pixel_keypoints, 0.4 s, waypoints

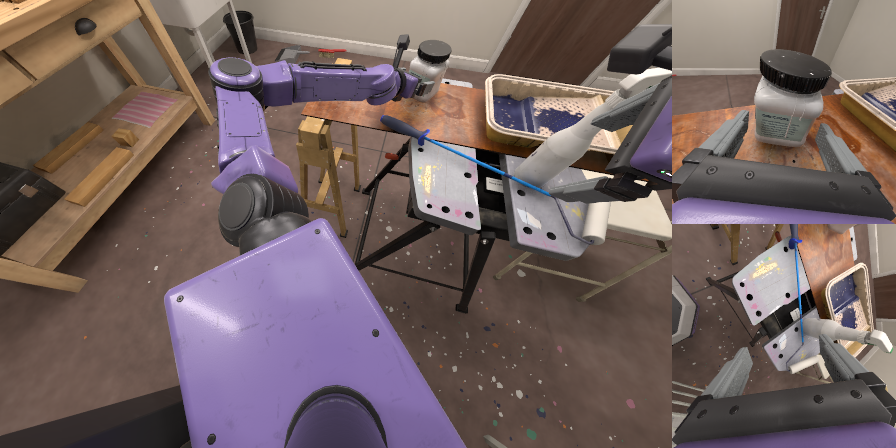R 333 -87 295, 19 -1 98, 46 -88 -10, 94. L 245 -444 691, 65 -46 61, 73 61 -32, 94. Camera 1237, 0 -46 -89

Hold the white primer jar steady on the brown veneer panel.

R875338498726458499774341499 L557249353592277393557253397
